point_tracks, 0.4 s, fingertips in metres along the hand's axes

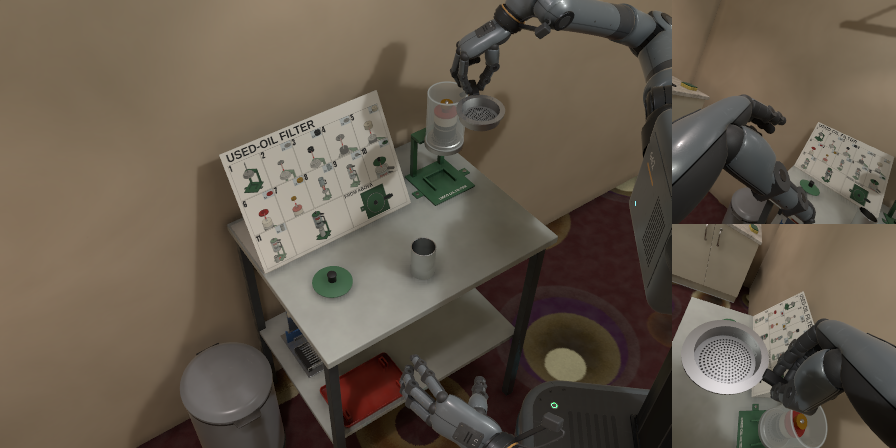R 289 -291 1465, 4 73 68, -100 8 -3, 9, tips 16 33 123, 25 59 125, 6 59 124, -14 42 56. L 179 245 1130, -6 -46 89, 95 26 20, 96, tips 17 13 122, 29 -106 123, 6 -107 125, -18 -107 121. Base. Camera 1978, -6 -70 -71
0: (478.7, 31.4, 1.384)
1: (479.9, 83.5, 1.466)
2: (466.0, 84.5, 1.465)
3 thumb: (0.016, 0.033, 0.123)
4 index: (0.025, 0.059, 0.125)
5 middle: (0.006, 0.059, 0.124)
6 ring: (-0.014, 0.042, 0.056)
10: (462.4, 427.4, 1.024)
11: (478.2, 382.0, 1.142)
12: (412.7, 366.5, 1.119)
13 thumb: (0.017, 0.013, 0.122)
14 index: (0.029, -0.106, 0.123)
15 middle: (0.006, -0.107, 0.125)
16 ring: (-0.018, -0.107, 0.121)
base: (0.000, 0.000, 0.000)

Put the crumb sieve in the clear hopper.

0: (491.9, 5.6, 1.386)
1: (489.4, 60.0, 1.466)
2: (479.8, 59.2, 1.469)
3 thumb: (0.022, 0.070, 0.104)
4 index: (0.023, 0.038, 0.115)
5 middle: (0.006, 0.042, 0.115)
6 ring: (-0.014, 0.043, 0.056)
